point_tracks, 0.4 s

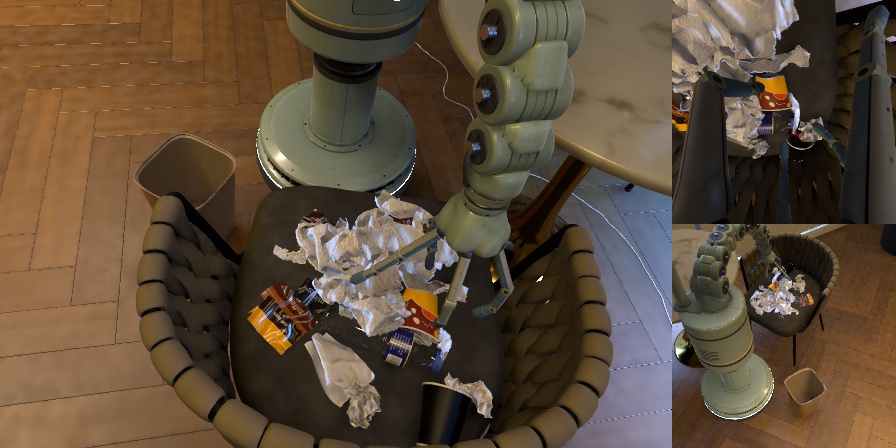R 169 105 772, -9 68 72, 31 71 -63, 97, tips 0 -55 191, 135 -44 169, 32 44 192, -32 44 192, -135 -44 168. Camera 1248, 9 -55 -83
0: (465.9, 239.8, 0.685)
1: (428.0, 262.5, 0.809)
2: (462.2, 322.5, 0.735)
3: (0.000, -0.055, 0.191)
4: (0.135, -0.044, 0.169)
5: (0.032, 0.044, 0.192)
6: (-0.032, 0.044, 0.192)
7: (-0.135, -0.044, 0.168)

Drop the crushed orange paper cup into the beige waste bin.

0: (462.7, 246.1, 0.702)
1: (425.7, 267.7, 0.825)
2: (459.4, 326.6, 0.751)
3: (0.000, -0.056, 0.191)
4: (0.139, -0.045, 0.165)
5: (0.033, 0.044, 0.192)
6: (-0.033, 0.044, 0.192)
7: (-0.139, -0.045, 0.165)
